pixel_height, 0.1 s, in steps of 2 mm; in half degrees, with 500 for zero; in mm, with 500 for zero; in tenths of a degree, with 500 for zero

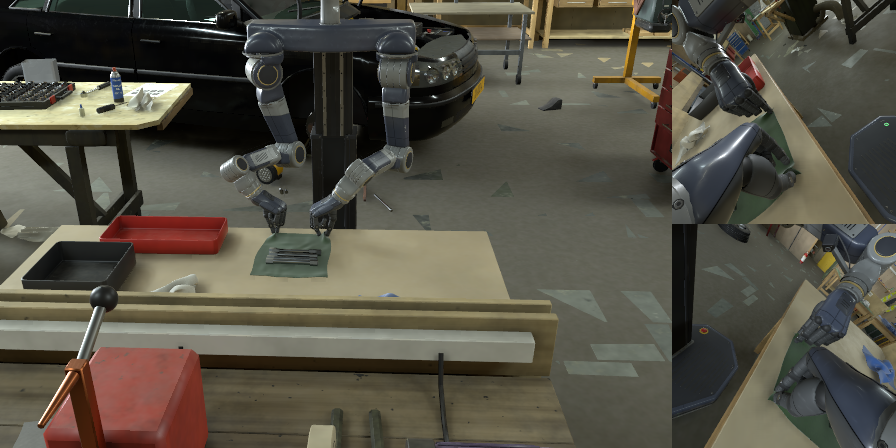R -200 904 1888, 0 100 0, 100 0 -8, 0, tips 15 40 125, 18 51 126, 6 45 62, -10 43 56, -22 41 51. L -49 908 1873, -1 100 0, 100 1 -9, 3, tips 15 -34 125, 16 -60 126, 6 -43 74, -10 -40 66, -21 -39 60. Base. Camera 1744, 0 43 90, 100 1 0

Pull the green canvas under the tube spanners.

R275228420t503523490i503478490m500500501r500500500l501499501 L321232417500500499497t500494500i501507500m500500500r500500500l500500500 B500500500
